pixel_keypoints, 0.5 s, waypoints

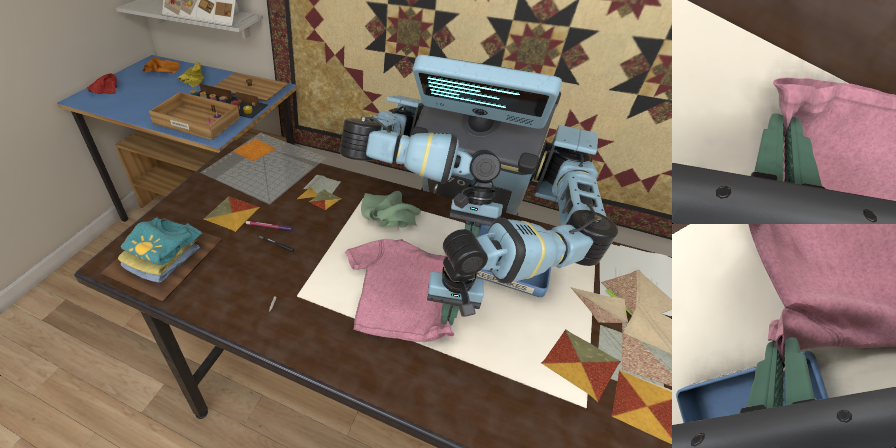R 333 60 1096, -8 95 29, -84 -22 49, 5. L 257 217 1008, 0 77 64, -97 -14 17, 4. Base. Camera 900, -1 -74 -68

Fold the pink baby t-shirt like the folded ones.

R637451497635523492621519490 L616577495600632490614636489
